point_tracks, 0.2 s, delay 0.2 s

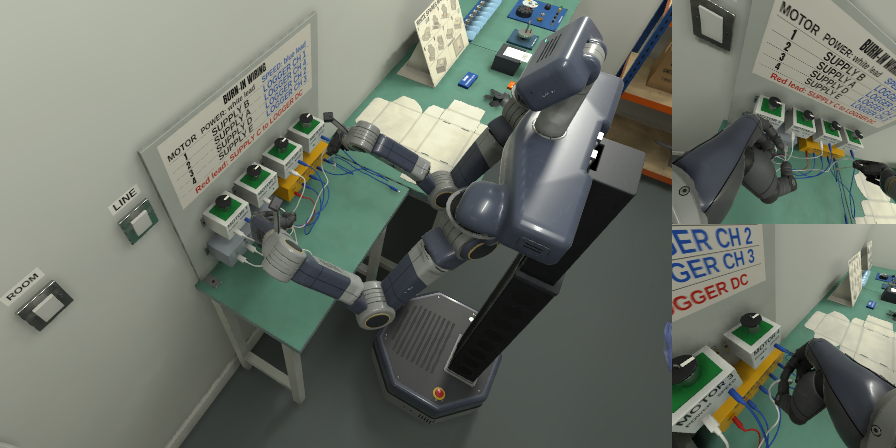R -23 -231 1354, -54 43 72, 24 -74 62, 0, tips 17 39 107, 19 51 108, 7 45 63, -10 43 56, -22 42 51. L -133 -26 1060, 36 -35 87, 93 8 -35, 11, tips 17 -29 106, 17 -65 108, 7 -44 74, -10 -40 66, -22 -39 60. Base. Camera 1216, 2 -59 -81
0: (349.5, 126.1, 1.267)
1: (326.8, 150.9, 1.348)
2: (328.4, 146.8, 1.360)
3: (0.017, 0.039, 0.107)
4: (0.019, 0.051, 0.108)
5: (0.007, 0.045, 0.063)
6: (-0.010, 0.043, 0.056)
7: (-0.022, 0.042, 0.051)
10: (254.7, 230.3, 0.956)
11: (285.9, 212.8, 1.055)
12: (274.8, 211.8, 1.065)
13: (0.017, -0.029, 0.106)
14: (0.017, -0.065, 0.108)
15: (0.007, -0.044, 0.074)
16: (-0.010, -0.040, 0.066)
17: (-0.022, -0.039, 0.060)
base: (0.000, 0.000, 0.000)

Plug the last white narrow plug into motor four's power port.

0: (361.8, 144.5, 1.267)
1: (336.6, 166.8, 1.345)
2: (338.5, 162.6, 1.358)
3: (0.019, 0.051, 0.099)
4: (0.022, 0.040, 0.100)
5: (0.007, 0.044, 0.063)
7: (-0.021, 0.042, 0.051)
10: (254.9, 230.0, 0.956)
11: (286.1, 212.6, 1.055)
12: (274.9, 211.7, 1.065)
15: (0.007, -0.044, 0.073)
16: (-0.010, -0.040, 0.065)
17: (-0.021, -0.039, 0.060)
